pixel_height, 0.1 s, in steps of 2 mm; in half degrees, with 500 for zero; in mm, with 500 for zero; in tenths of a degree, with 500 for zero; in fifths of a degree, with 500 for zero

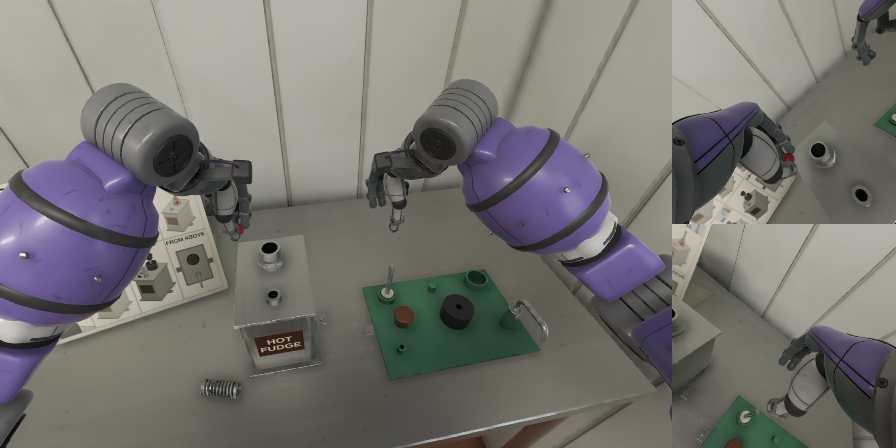R 84 349 428, 0 100 -2, -30 2 96, 52, tips 15 13 124, 24 80 125, 6 80 125, -10 40 66. L -150 327 371, 0 100 0, -5 0 -100, 11, tips 16 -30 124, 24 -56 126, 7 -55 126, -10 -42 58. Base. Head -17 41. Camera 1418, 0 66 75, 100 0 0

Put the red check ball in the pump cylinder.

R384211534500500500501t499500500i500500500m500500500r500500500 L254226538501502500489t500491498i499505498m499504499r500501501 B500500500
